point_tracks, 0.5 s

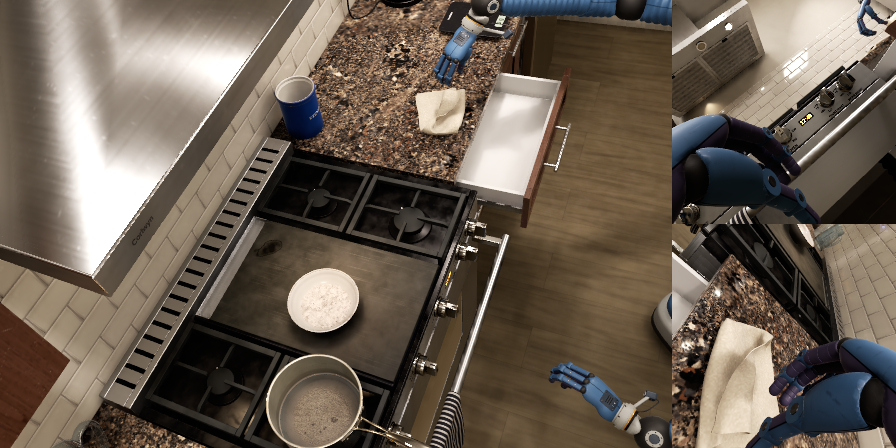R 361 -451 1911, -2 50 87, -70 61 -36, 47, tips 15 10 144, 24 73 142, 6 72 142, -11 73 138. L 568 390 1577, -52 -4 85, 56 74 38, 37, tips 15 -16 145, 23 -67 142, 6 -67 142, -11 -68 137. Camera 2310, -17 -59 -79
0: (461.1, 45.4, 1.807)
1: (460.6, 68.9, 1.923)
2: (446.6, 80.5, 1.899)
3: (0.015, 0.010, 0.144)
4: (0.024, 0.073, 0.142)
5: (0.006, 0.072, 0.142)
6: (-0.011, 0.073, 0.138)
10: (603.7, 391.1, 1.474)
11: (566.2, 385.6, 1.587)
12: (556.5, 371.1, 1.566)
13: (0.015, -0.016, 0.145)
14: (0.023, -0.067, 0.142)
15: (0.006, -0.067, 0.142)
16: (-0.011, -0.068, 0.137)

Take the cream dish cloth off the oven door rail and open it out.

0: (449.7, 48.4, 1.853)
1: (457.6, 75.4, 1.955)
2: (438.1, 82.3, 1.947)
3: (0.015, 0.011, 0.144)
4: (0.023, 0.072, 0.142)
6: (-0.011, 0.072, 0.138)
10: (603.8, 391.1, 1.474)
11: (566.3, 385.5, 1.587)
12: (556.6, 371.1, 1.566)
14: (0.023, -0.066, 0.142)
